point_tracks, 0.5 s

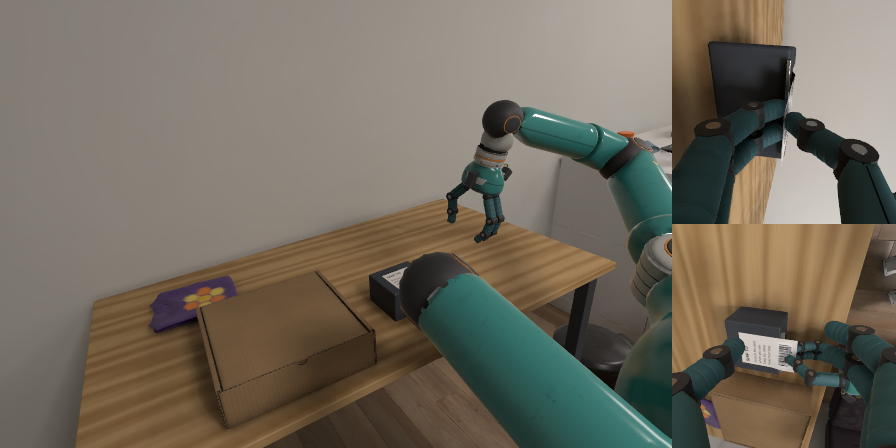R 289 4 842, -12 86 49, 55 47 -69, 66, tips 0 -42 146, 12 41 147, -12 41 147. L 195 153 846, -48 -20 85, -14 -94 -30, 0, tips 0 8 145, 12 -6 147, -12 -7 146. Base. Camera 1362, -9 -92 -39
0: (482.9, 174.3, 0.783)
1: (451.2, 215.8, 0.872)
2: (482.1, 234.2, 0.812)
3: (0.000, -0.042, 0.146)
4: (0.012, 0.041, 0.147)
5: (-0.012, 0.041, 0.147)
10: (464.7, 313.6, 0.743)
11: (422.6, 287.9, 0.843)
12: (423.3, 295.9, 0.849)
13: (0.000, 0.008, 0.145)
14: (0.012, -0.006, 0.147)
15: (-0.012, -0.007, 0.146)
base: (0.000, 0.000, 0.000)

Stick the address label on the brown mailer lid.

0: (482.9, 174.3, 0.783)
1: (451.2, 215.8, 0.872)
2: (482.1, 234.2, 0.813)
10: (464.3, 310.3, 0.741)
11: (422.4, 286.0, 0.842)
12: (423.3, 294.4, 0.848)
13: (0.000, -0.006, 0.138)
14: (0.012, 0.007, 0.141)
15: (-0.012, 0.003, 0.141)
